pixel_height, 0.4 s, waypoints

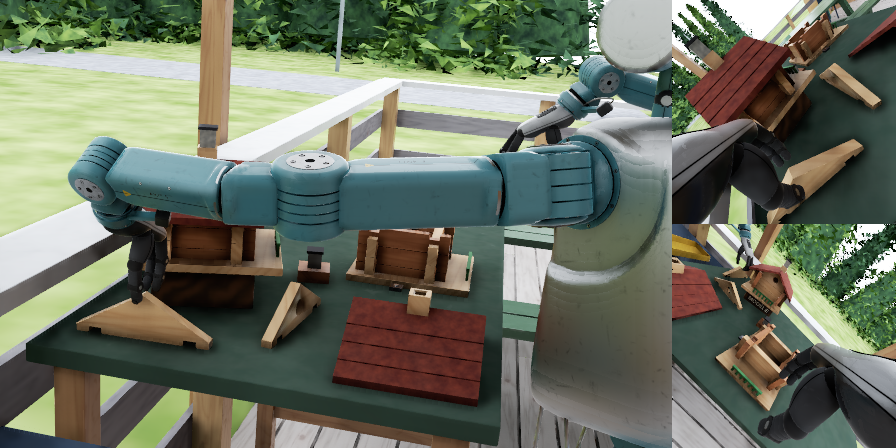R 403 275 1482, 0 100 1, -99 0 15, 61, tips 15 9 125, 21 85 126, 4 84 125. L -250 417 1078, 0 100 0, -18 0 -98, 38, tips 15 -20 125, 21 -73 125, 4 -73 126. Base. Camera 497, 2 27 96, 100 -8 0

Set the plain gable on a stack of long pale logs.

R530172223500500500501t500500500i500500500m500500500 L144298064500500500484t500490500i500507500m500509500 B500500500
